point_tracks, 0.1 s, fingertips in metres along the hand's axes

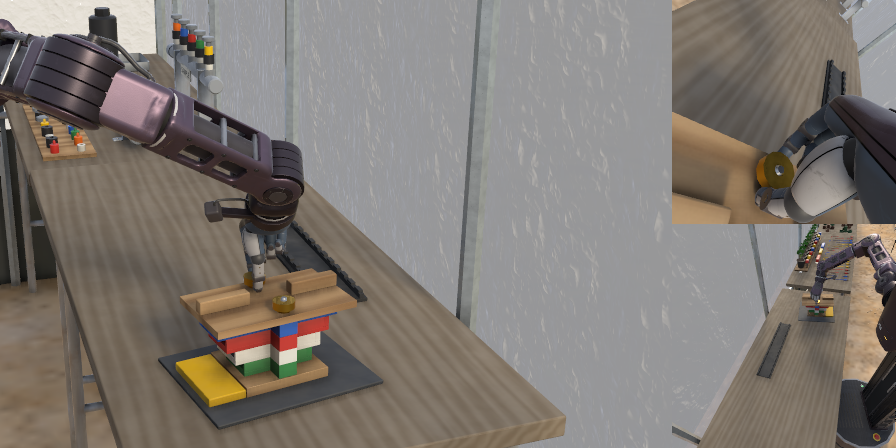R -108 71 1373, -1 94 35, -23 -35 91, 15, tips 13 20 105, 13 59 106, 5 36 62, -8 34 55, -18 32 50. Base. Camera 676, 2 -94 -35
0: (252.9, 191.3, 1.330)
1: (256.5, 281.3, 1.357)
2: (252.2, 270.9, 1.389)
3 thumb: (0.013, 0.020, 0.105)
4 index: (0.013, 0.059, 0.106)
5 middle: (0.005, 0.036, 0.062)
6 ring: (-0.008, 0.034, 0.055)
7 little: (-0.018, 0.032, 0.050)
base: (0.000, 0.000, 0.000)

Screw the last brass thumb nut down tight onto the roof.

0: (253.1, 190.9, 1.330)
1: (257.2, 278.3, 1.365)
2: (250.5, 272.9, 1.381)
3 thumb: (0.013, 0.029, 0.103)
4 index: (0.014, 0.050, 0.104)
6 ring: (-0.008, 0.033, 0.055)
